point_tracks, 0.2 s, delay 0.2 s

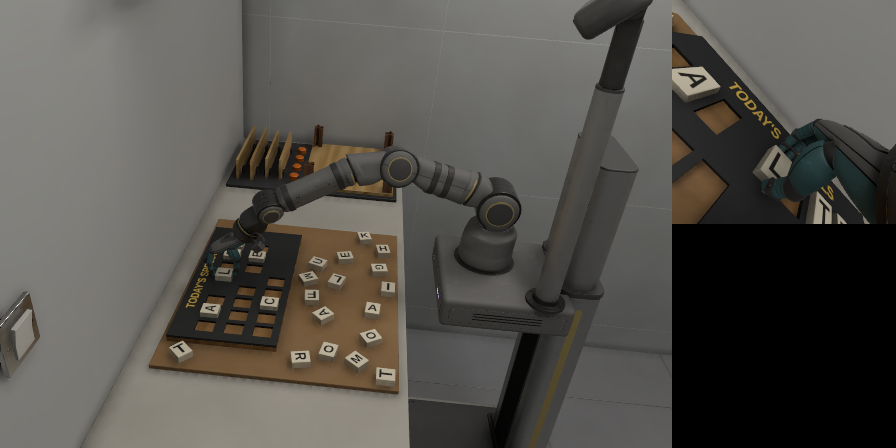R -276 118 1502, -7 85 52, -100 -8 1, 34, tips 13 14 104, 18 60 105, 3 60 105. Base. Camera 939, 6 -85 -52
0: (221.1, 229.6, 1.440)
1: (233.5, 271.8, 1.502)
2: (211.5, 270.0, 1.503)
3: (0.013, 0.014, 0.104)
4: (0.018, 0.060, 0.105)
5: (0.003, 0.060, 0.105)
base: (0.000, 0.000, 0.000)

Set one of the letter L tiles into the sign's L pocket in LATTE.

0: (221.3, 231.0, 1.443)
1: (233.8, 273.1, 1.505)
2: (211.6, 271.2, 1.505)
3: (0.013, 0.012, 0.104)
4: (0.018, 0.061, 0.105)
5: (0.003, 0.061, 0.105)
